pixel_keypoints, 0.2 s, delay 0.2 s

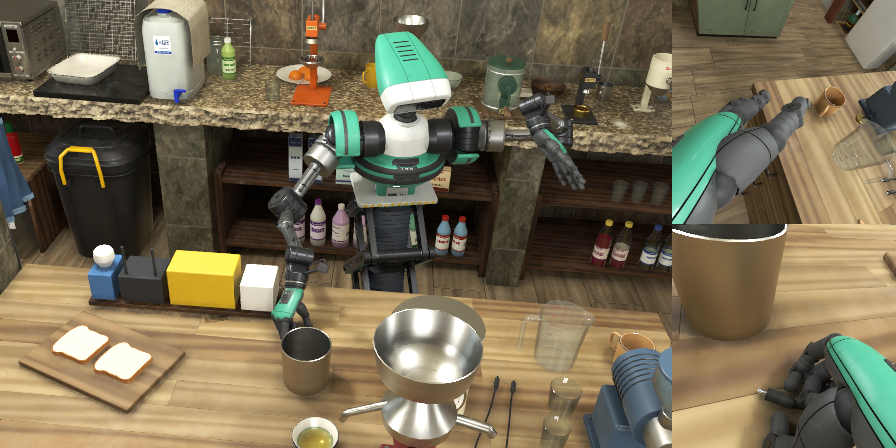R -92 305 1776, 32 92 24, -64 39 -67, 11, tips 18 29 106, 17 65 108, 6 43 74, -10 40 66, -21 40 59. L 580 -134 1876, -42 86 -29, -90 -43 1, 48, tips 69 -87 87, 34 -144 97, 5 -157 98, -23 -148 94, -49 -123 83. Base. Camera 1209, 3 -84 -54

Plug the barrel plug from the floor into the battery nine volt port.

R449612501467670499461676503t500505500i501492500m500500500r500500500l500500500 L721373500696419500718434500i500498497l500499499 B500500500
